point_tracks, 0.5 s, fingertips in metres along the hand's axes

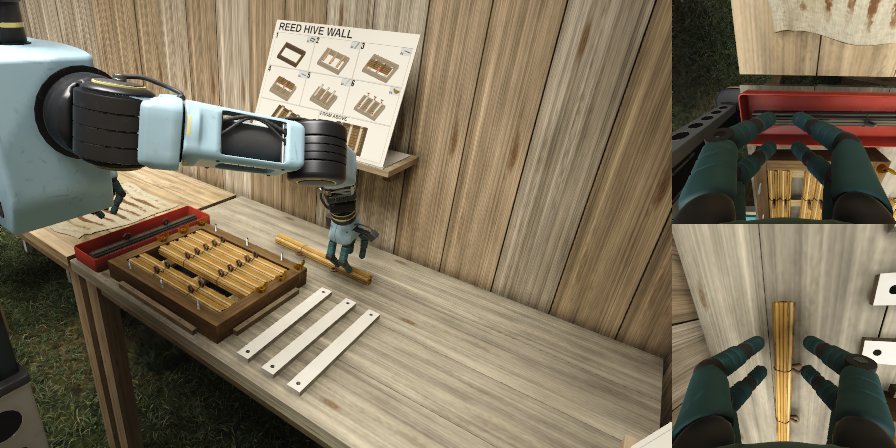R 34 87 1129, 12 76 64, -59 57 -57, 39, tips 19 -28 131, 19 28 131, -19 27 131, -19 -27 131. L -594 -38 1143, -7 90 44, 57 -32 76, 16, tips 19 16 131, 19 -16 131, -19 -16 131, -19 16 131. Base. Camera 633, 7 -90 -44
0: (343.6, 221.2, 1.053)
1: (355.3, 250.3, 1.146)
2: (341.8, 264.8, 1.113)
3 thumb: (0.019, -0.028, 0.131)
4 index: (0.019, 0.028, 0.131)
5 middle: (-0.019, 0.027, 0.131)
6 ring: (-0.019, -0.027, 0.131)
10: (94.6, 163.3, 1.090)
11: (108.9, 206.1, 1.157)
12: (95.2, 210.3, 1.129)
13 thumb: (0.019, 0.016, 0.131)
14 index: (0.019, -0.016, 0.131)
15 middle: (-0.019, -0.016, 0.131)
16 ring: (-0.019, 0.016, 0.131)
base: (0.000, 0.000, 0.000)

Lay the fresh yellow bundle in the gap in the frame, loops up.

0: (345.3, 229.4, 1.068)
1: (357.0, 257.4, 1.162)
2: (343.6, 271.7, 1.129)
3 thumb: (0.019, -0.027, 0.131)
4 index: (0.019, 0.027, 0.131)
5 middle: (-0.019, 0.028, 0.131)
6 ring: (-0.019, -0.028, 0.131)
10: (94.6, 163.3, 1.090)
11: (108.9, 206.1, 1.157)
12: (95.1, 210.3, 1.129)
14 index: (0.019, -0.017, 0.131)
